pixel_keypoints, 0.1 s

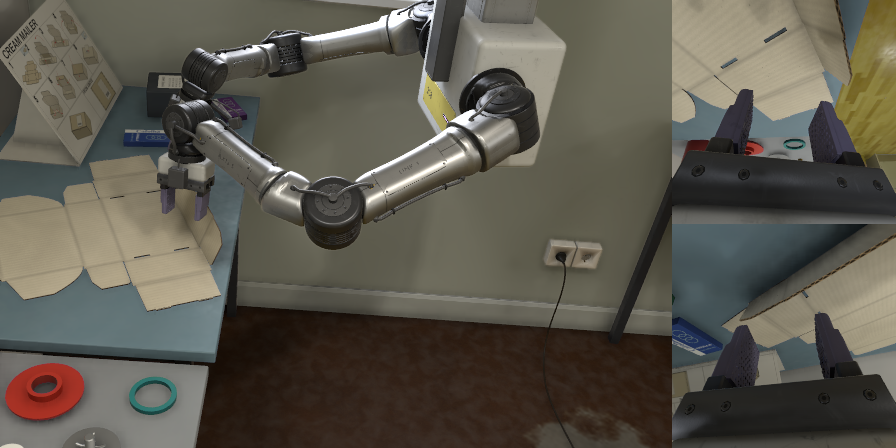R -342 -182 1706, -40 80 45, 3 50 -86, 56. L -291 -30 1496, -12 91 39, 96 20 -18, 56. Base. Camera 965, 10 -82 -57

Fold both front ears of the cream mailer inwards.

R358303501347362504337383504 L359389499375483500338473497 B500500500
